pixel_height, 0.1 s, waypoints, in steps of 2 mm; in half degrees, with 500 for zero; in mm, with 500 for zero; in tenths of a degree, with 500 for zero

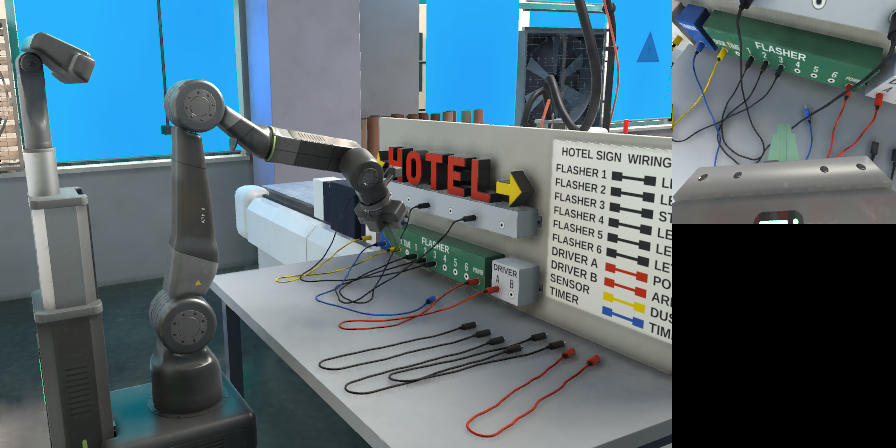R 131 365 1463, 35 82 46, 78 1 -62, 0. Base. Camera 1383, 0 21 98, 100 2 0

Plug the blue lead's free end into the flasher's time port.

R410255495499499500501 B500500500
